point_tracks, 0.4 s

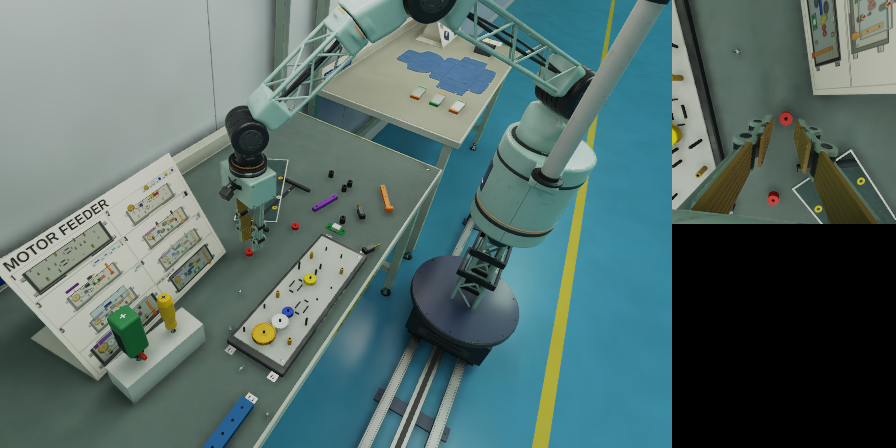R -235 39 1153, -11 73 68, -71 -53 46, 35. Base. Camera 1705, 13 -72 -68
0: (248.8, 204.1, 1.072)
1: (256.4, 242.4, 1.141)
2: (244.1, 231.5, 1.166)
base: (0.000, 0.000, 0.000)

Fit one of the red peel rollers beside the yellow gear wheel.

0: (249.6, 207.3, 1.080)
1: (256.1, 245.1, 1.149)
2: (243.8, 234.0, 1.173)
